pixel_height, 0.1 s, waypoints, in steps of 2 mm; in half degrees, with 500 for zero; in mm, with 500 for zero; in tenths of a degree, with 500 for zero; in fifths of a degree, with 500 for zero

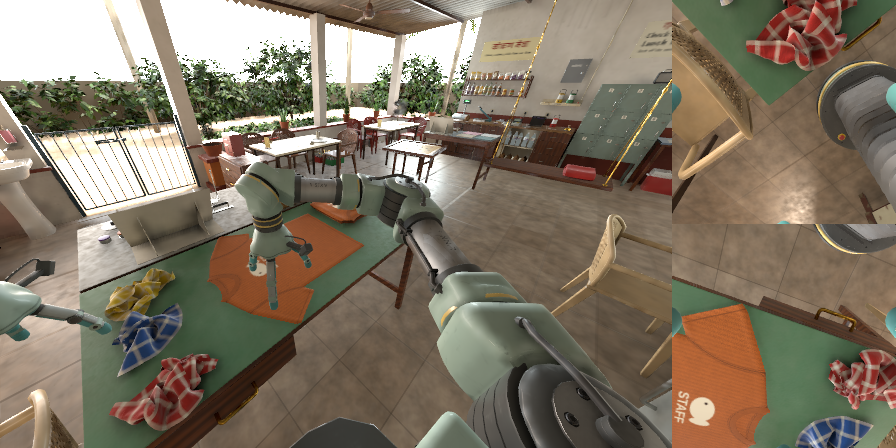R -141 405 401, 0 100 0, -82 0 -57, 142, tips 0 -82 147, 71 41 147, -71 41 147. L -505 393 207, 0 100 0, 82 0 57, 142, tips 0 82 147, 71 -41 147, -71 -41 147. Base. Head -35 32. Camera 1549, 0 53 85, 100 0 0

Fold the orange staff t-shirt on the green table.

R277275573500500500500 L038353578 B523406517 E504502
